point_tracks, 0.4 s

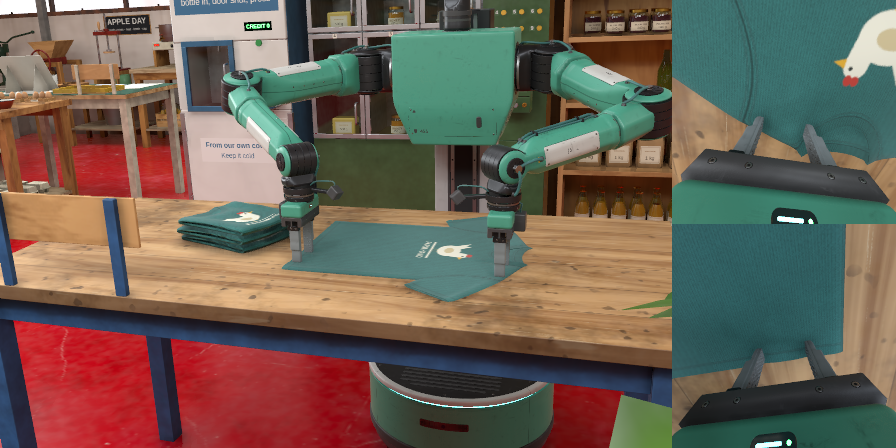R -74 61 1616, 4 96 28, -32 28 -90, 60. L 338 83 1476, 5 96 29, 33 -29 90, 59. Base. Camera 532, -5 -96 -29
0: (298.9, 198.4, 1.582)
1: (308.3, 245.1, 1.652)
2: (295.2, 256.4, 1.579)
10: (502.2, 207.0, 1.442)
11: (503.3, 257.4, 1.512)
12: (498.5, 270.5, 1.440)
base: (0.000, 0.000, 0.000)

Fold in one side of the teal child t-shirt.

0: (298.7, 199.8, 1.583)
1: (307.4, 247.0, 1.648)
2: (295.9, 257.0, 1.585)
10: (502.4, 208.5, 1.442)
11: (503.4, 259.3, 1.509)
12: (498.7, 271.3, 1.445)
